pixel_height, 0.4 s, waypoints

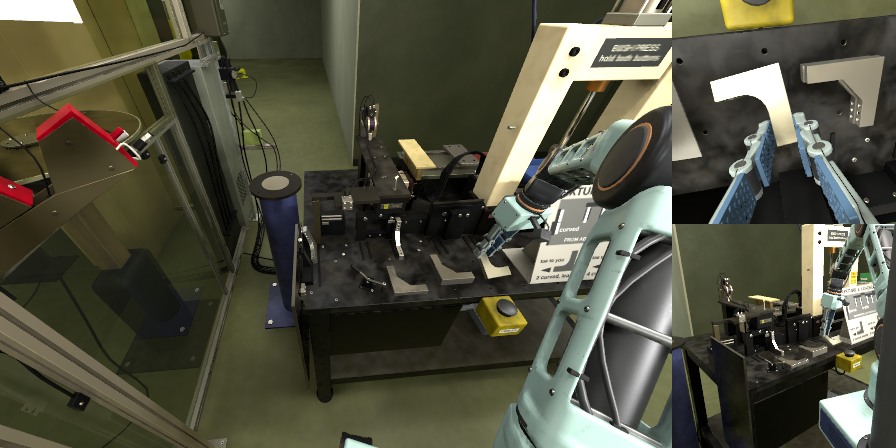R 420 530 513, -13 98 15, -96 -9 -25, 23. Base. Camera 610, 0 65 76, 100 0 0

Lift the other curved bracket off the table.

R490247096531491512477 B501500500
